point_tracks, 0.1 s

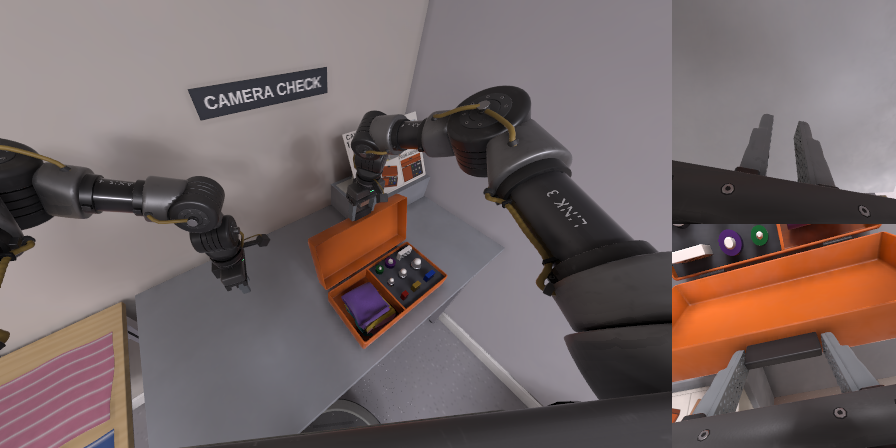R 85 -41 741, -4 65 76, -82 42 -40, 72. L -248 165 613, 0 70 72, 35 67 -65, 22. Base. Head -5 46. Camera 779, 0 -69 -72
0: (365.9, 181.9, 0.650)
1: (371.1, 205.3, 0.759)
2: (349.7, 216.2, 0.722)
10: (229.3, 257.5, 0.527)
11: (245.1, 289.9, 0.599)
12: (243.7, 276.7, 0.627)
base: (0.000, 0.000, 0.000)
head: (-0.087, 0.804)

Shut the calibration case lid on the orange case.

0: (365.6, 182.1, 0.649)
1: (370.4, 205.6, 0.758)
2: (349.8, 216.2, 0.722)
10: (229.1, 257.7, 0.527)
11: (244.9, 290.0, 0.599)
12: (243.6, 276.9, 0.627)
